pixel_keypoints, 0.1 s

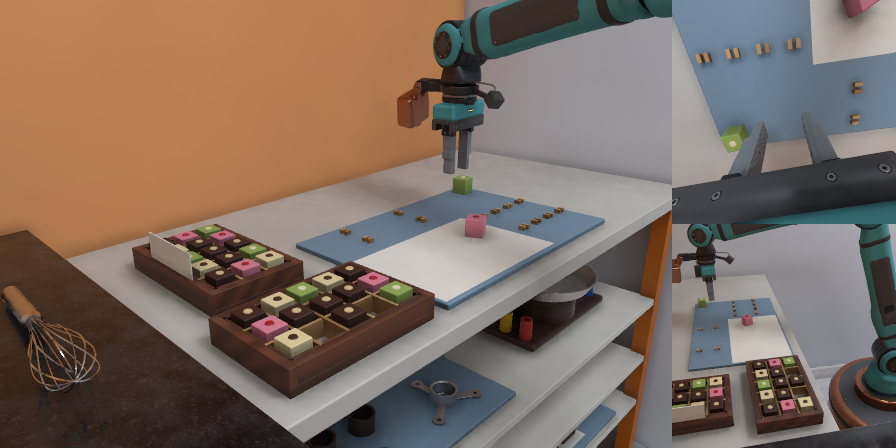R 233 -114 1123, 2 94 33, -67 26 -70, 41. Camera 371, -3 -94 -34

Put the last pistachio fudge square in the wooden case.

R626315558630399557616407558
